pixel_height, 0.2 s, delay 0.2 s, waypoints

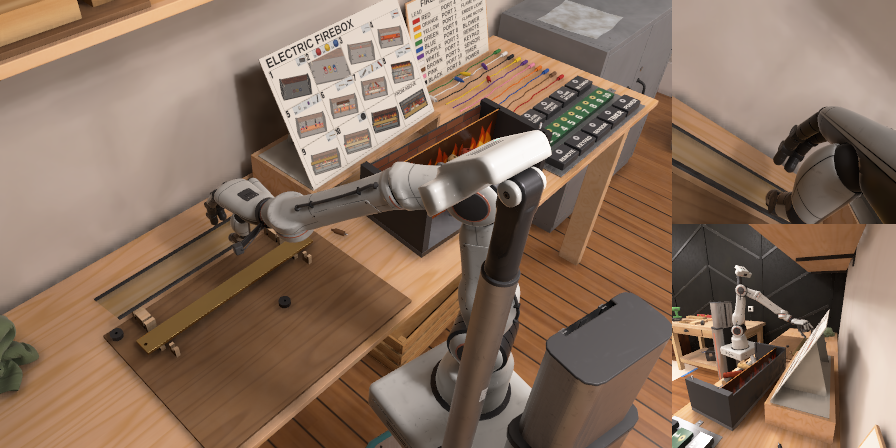R -263 1050 1118, -30 90 32, -61 -44 67, 37, tips 21 37 176, 34 95 178, 9 96 178, -14 57 94, -30 55 85. Base. Camera 1199, 0 68 73, 100 0 0

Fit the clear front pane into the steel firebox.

R215233138508499507499t500500500r500500500l500500500 B500500500
